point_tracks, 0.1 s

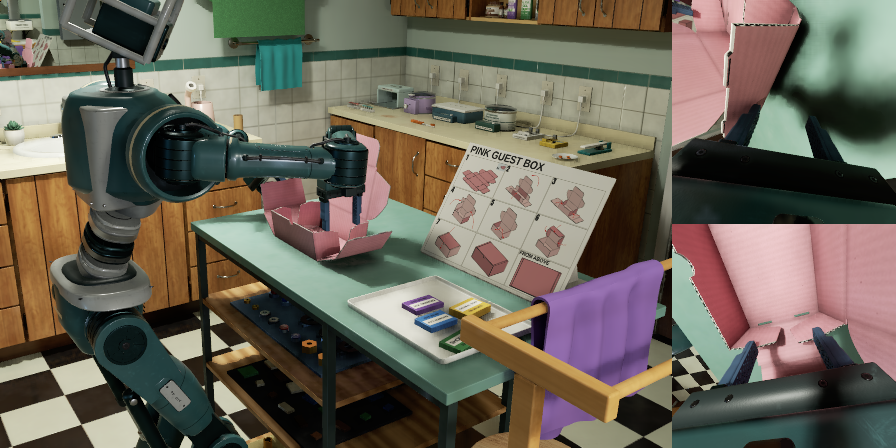R 13 -4 1739, 1 94 33, 84 -18 51, 77. L -151 -73 2018, 64 77 -8, -55 52 65, 64. Base. Camera 641, 0 -95 -32
0: (340.1, 173.9, 1.699)
1: (323.3, 225.1, 1.714)
2: (356.6, 218.0, 1.763)
10: (255.1, 164.9, 2.028)
11: (274.3, 205.2, 2.046)
12: (289.2, 188.9, 1.991)
base: (0.000, 0.000, 0.000)

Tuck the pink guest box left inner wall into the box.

0: (339.6, 176.6, 1.701)
1: (322.5, 227.7, 1.715)
2: (355.9, 220.7, 1.765)
10: (260.7, 160.2, 2.003)
11: (281.2, 200.3, 2.025)
12: (294.0, 185.4, 1.962)
